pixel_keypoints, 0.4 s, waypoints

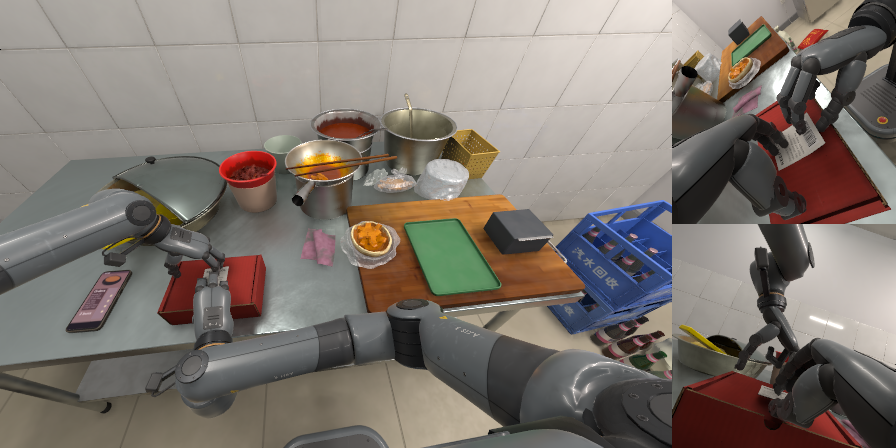R -297 160 584, -41 -4 91, 4 -100 -3, 20, tips 18 28 124, 25 65 124, 6 64 124, -13 40 67. L -345 118 623, -22 71 67, -94 3 -34, 67, tips 17 -5 124, 27 -89 124, 6 -88 124, -13 -40 67. Base. Head -8 46. Camera 625, 0 -70 -72

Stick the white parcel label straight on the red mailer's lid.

R368632497372619498372589497t498497500i500499500m500500500r500500500 L354523510338574502382569509t500500500i500498501m500500501r500500500 B500500500
